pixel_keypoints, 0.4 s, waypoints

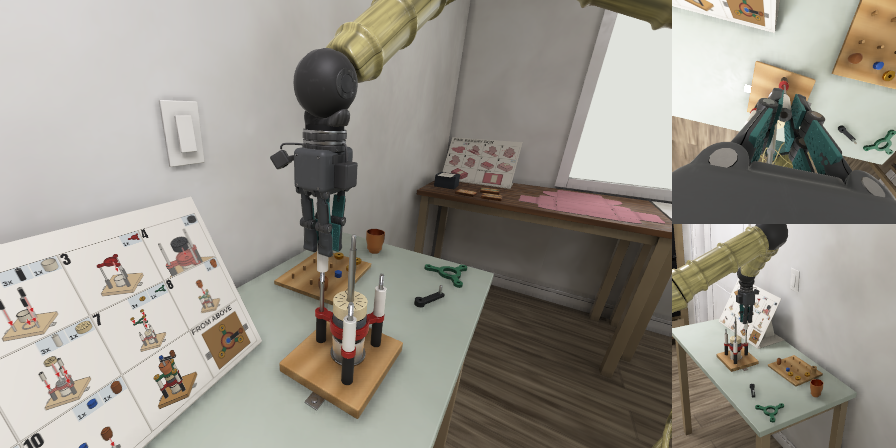R -21 26 498, -3 94 35, 55 -28 79, 14. Base. Camera 423, 3 -94 -35

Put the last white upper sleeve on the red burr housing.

R487422508481535511491527503 B500500500
